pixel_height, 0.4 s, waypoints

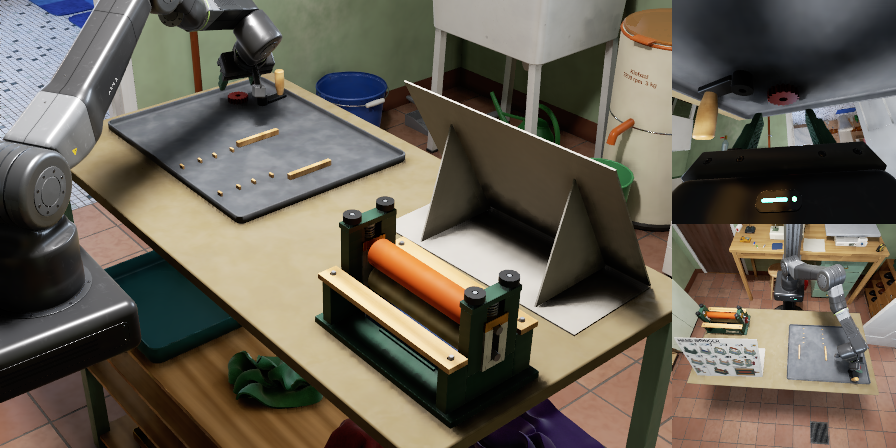R -229 841 2019, -29 71 64, -91 0 -42, 61. Base. Camera 890, -1 51 86, 100 1 0

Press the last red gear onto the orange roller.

R237088034 B500500500
